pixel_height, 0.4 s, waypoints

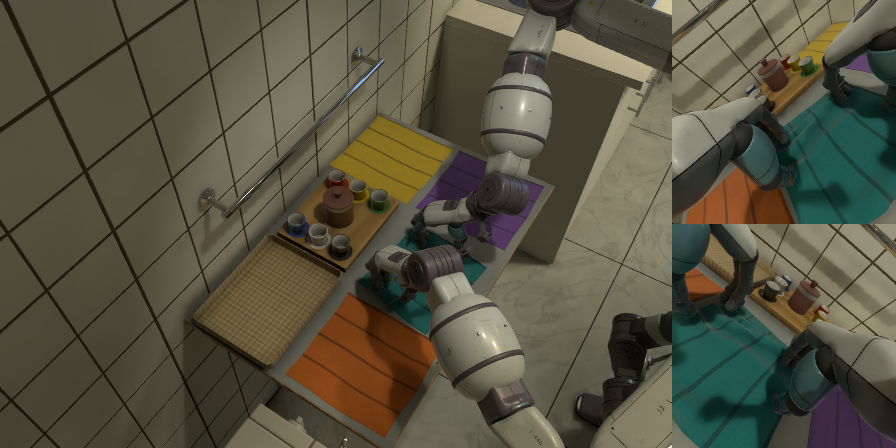R 219 1258 946, 0 100 1, -89 0 46, 56, tips 21 20 153, 30 95 155, 6 98 154. L 105 1236 808, 0 100 0, 65 0 -76, 45, tips 21 -25 153, 30 -91 154, 6 -91 154. Base. Camera 1278, -2 78 63, 100 2 0

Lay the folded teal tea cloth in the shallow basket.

R437244016500500500475t501509499i500495499m500495500 L394286041500500500501t500501500i500499500m500500500 B500500500
